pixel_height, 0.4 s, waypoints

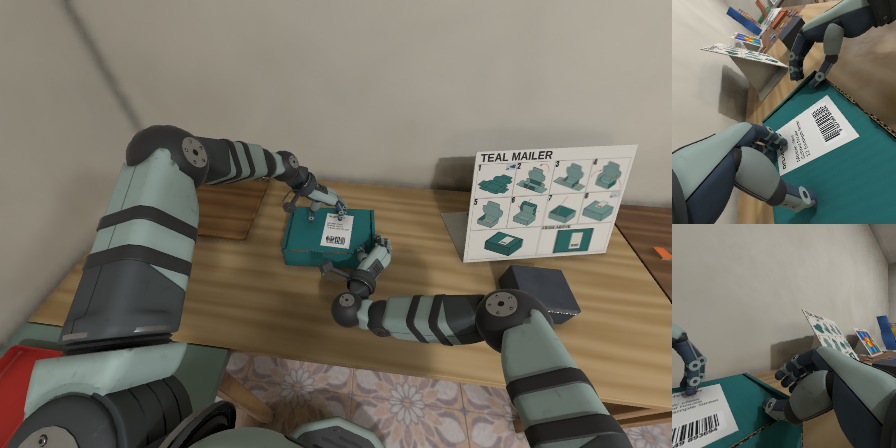R 85 563 429, -8 45 89, 84 -45 30, 25, tips 12 20 104, 18 58 105, 3 58 105, -10 58 102. L -28 564 518, -3 100 -1, -98 -3 -18, 69, tips 13 -1 105, 18 -78 105, 3 -85 105, -10 -79 102. Base. Head 20 49. Camera 653, 0 75 66, 100 0 0

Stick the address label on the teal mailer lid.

R368244084499500498515t485486498i500500500m499500500r500500500 L316227084499499502498t500501500i500500500m499504501r500500500 B500500500 E499500
